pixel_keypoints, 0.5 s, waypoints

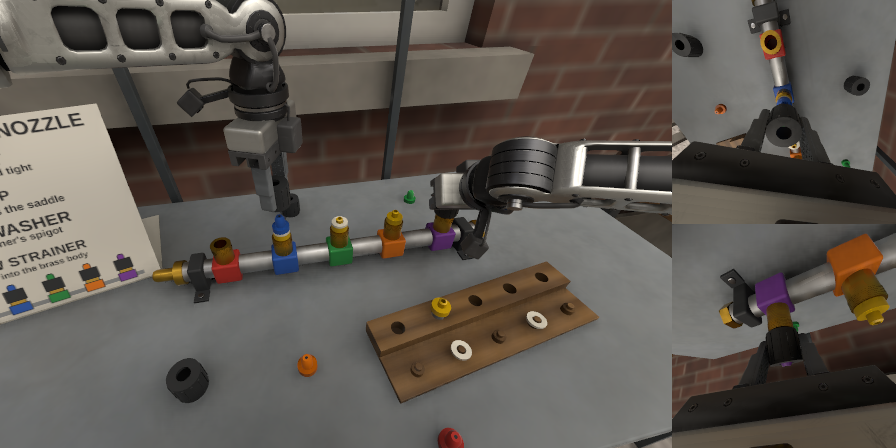R 203 -38 534, -1 10 100, -100 0 -1, 40. L -92 -46 443, 0 76 65, 24 -63 74, 40. Base. Camera 1247, 0 -76 -65

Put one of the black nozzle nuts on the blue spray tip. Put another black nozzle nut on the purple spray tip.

R598441557624483484598465538 L426333501445439496431468506 B500500500
